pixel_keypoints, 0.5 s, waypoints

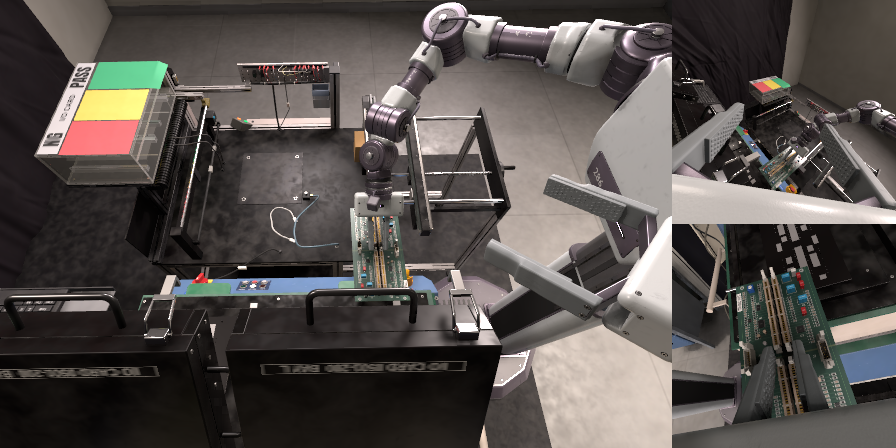R 102 64 886, 2 98 22, -100 2 0, 22. L 189 -4 353, -68 -45 57, 72 -57 40, 104. Camera 1264, -1 -46 -89

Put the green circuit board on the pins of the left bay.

R529530422533606420524607420 L844596499723443499659551499
